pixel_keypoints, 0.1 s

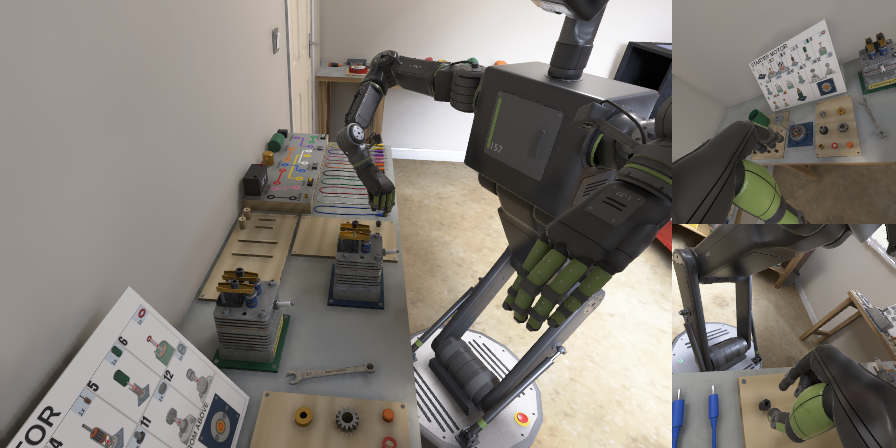R 127 -41 1122, 0 84 54, 73 37 -57, 13, tips 15 27 124, 15 66 125, 6 44 74, -10 40 66, -21 39 59. L 253 77 452, -2 83 56, 90 -23 36, 96, tips 15 12 123, 21 -106 124, 4 -106 125, -13 -107 122, -28 -104 102. Base. Camera 652, 2 -83 -56

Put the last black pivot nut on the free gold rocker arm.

R544427506537480506546486506t500500500i499500500m500500500r500500499l500500500 L754466499746577499677620499
